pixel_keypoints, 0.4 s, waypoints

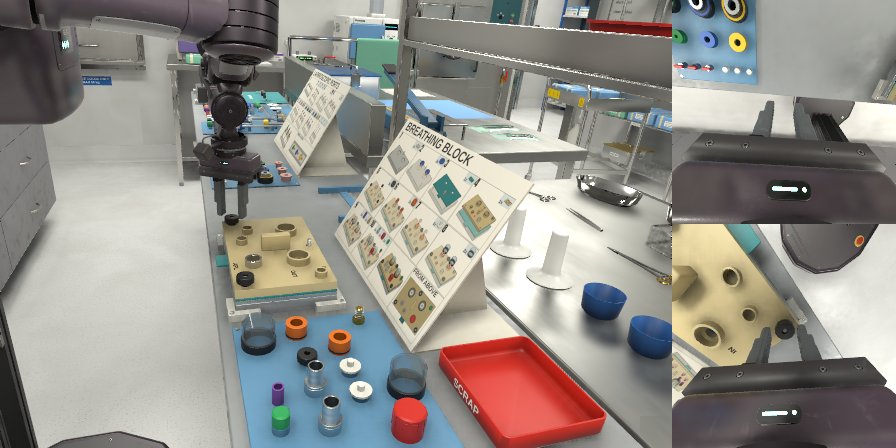R -212 -28 1002, -5 91 40, -96 -16 23, 36. L -287 -222 1211, -5 91 40, 28 40 -87, 27. Base. Camera 1321, 6 -91 -40

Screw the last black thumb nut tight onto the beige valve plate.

R404386419420479431390477414 L381289500384367500382361500 B500500500
